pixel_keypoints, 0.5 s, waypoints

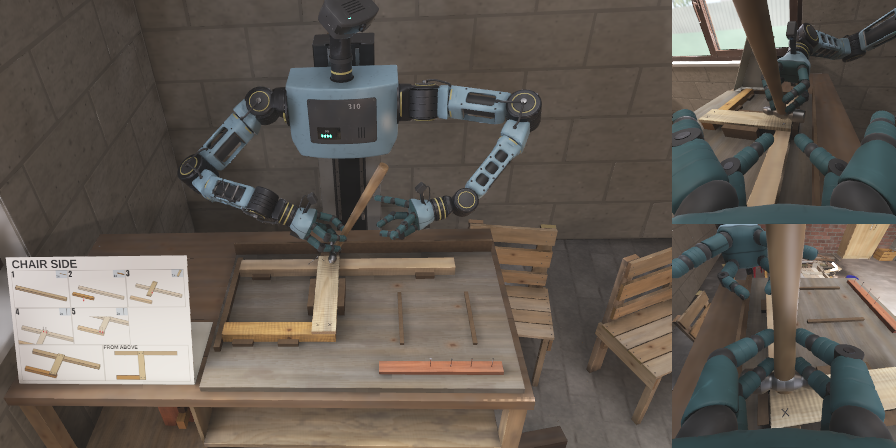R 10 39 1499, 90 42 11, -17 56 -81, 16, tips 18 -15 130, 19 17 131, -19 17 131, -19 -17 131. L 121 -3 1499, -97 24 -2, -15 -56 82, 112, tips 19 91 117, 19 -91 116, -19 -19 131, -19 20 131. Base. Camera 1083, -6 -79 -61

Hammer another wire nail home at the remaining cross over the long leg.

R441509504487510491487517499t500525486i500464477m500461475r500537477 L589480500t500500500i500499499m500500500r500500500 B500500500
